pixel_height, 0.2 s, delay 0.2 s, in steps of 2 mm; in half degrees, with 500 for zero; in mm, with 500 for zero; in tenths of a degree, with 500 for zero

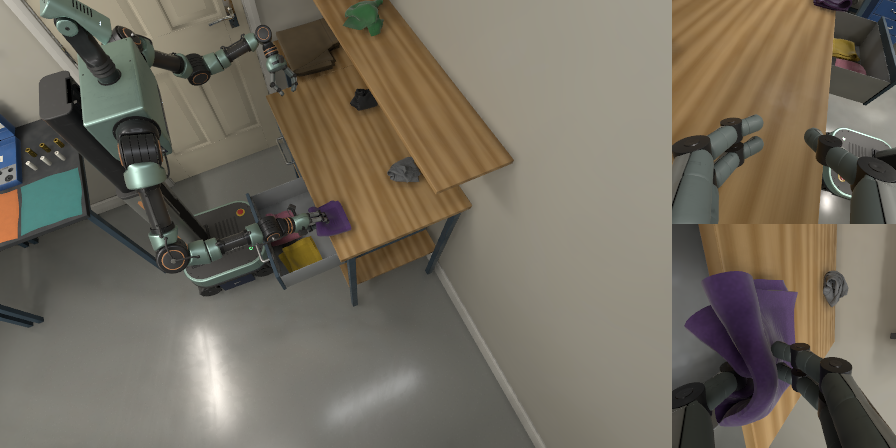R -123 1297 659, 77 50 40, 48 -86 17, 12, tips 0 -33 145, 12 -4 145, -12 -3 145. L -291 1238 1265, 34 68 -65, -82 -12 -56, 39, tips 0 28 145, 12 -28 146, -12 -27 147. Base. Camera 2148, -6 90 44, 100 6 0

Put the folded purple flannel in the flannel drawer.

R326214439497500508488t500502499i500498499m500497498 L286089455t500500500i500499500m500500500
